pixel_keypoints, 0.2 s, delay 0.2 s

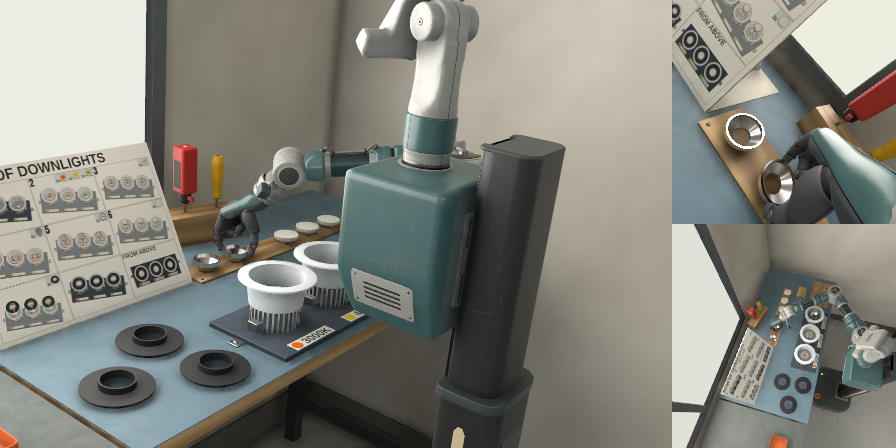R -220 52 1710, -9 94 33, -96 -17 21, 36, tips 15 11 124, 15 80 125, 6 44 74, -10 40 66, -21 39 59. Base. Camera 664, 9 -94 -33

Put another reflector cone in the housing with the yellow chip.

R402456500407536501391532499t500516498i501485498m500500495r500500495l501501495 B500500500
